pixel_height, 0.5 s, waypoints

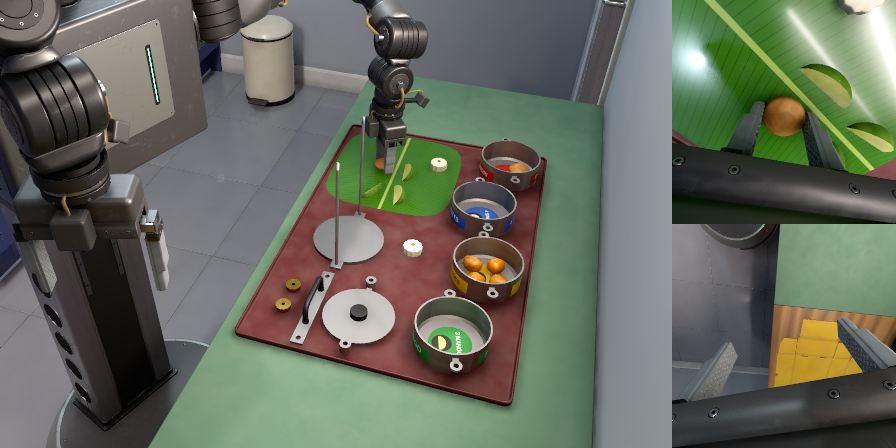R -243 506 510, 0 100 0, 100 0 2, 110. L 114 847 1221, 0 100 0, 26 0 -96, 43. Base. Camera 867, 0 64 77, 100 -1 0

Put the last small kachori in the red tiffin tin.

R103277362 L387150048500506500498 B500500500
